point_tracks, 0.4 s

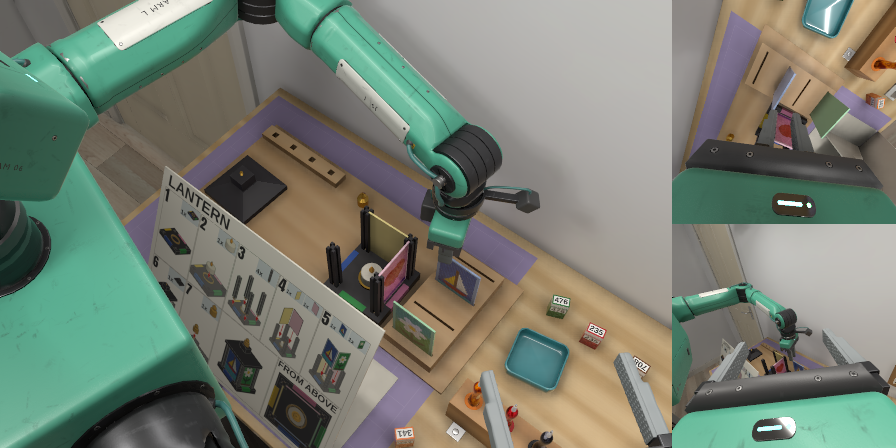R 194 135 572, -11 -79 60, 99 -13 1, 110. L 169 36 988, 5 55 84, -36 79 -50, 21. Camera 1035, -5 -54 -84
0: (606.3, 524.5, 0.500)
1: (483.3, 387.3, 0.571)
2: (630.4, 367.8, 0.573)
10: (455.8, 201.2, 0.888)
11: (443.6, 258.2, 0.978)
12: (450.9, 236.1, 0.998)

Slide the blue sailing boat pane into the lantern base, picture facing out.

0: (606.1, 524.5, 0.500)
1: (483.1, 387.3, 0.571)
2: (630.3, 367.6, 0.573)
10: (469.9, 205.1, 0.895)
11: (452.4, 259.4, 0.987)
12: (467.9, 241.2, 1.003)
